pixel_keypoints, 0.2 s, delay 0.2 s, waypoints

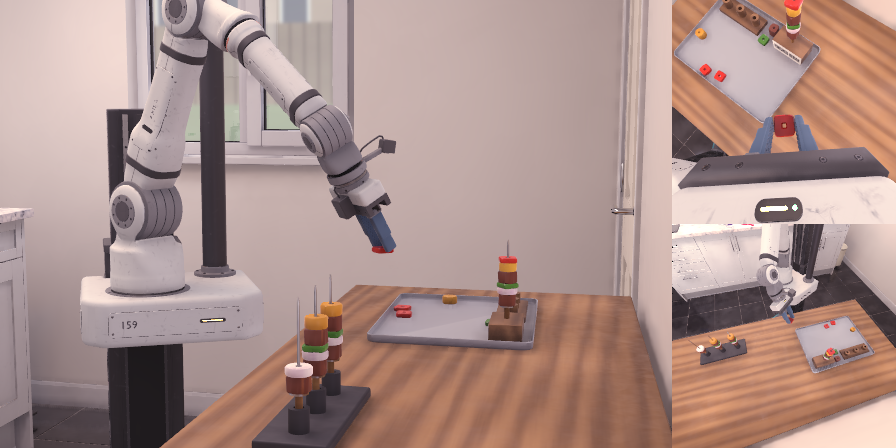R 81 32 1674, 43 83 35, 47 12 -87, 30. Base. Camera 432, 0 -99 -12

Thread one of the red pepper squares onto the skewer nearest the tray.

R489437445520527439528532437 B500500500
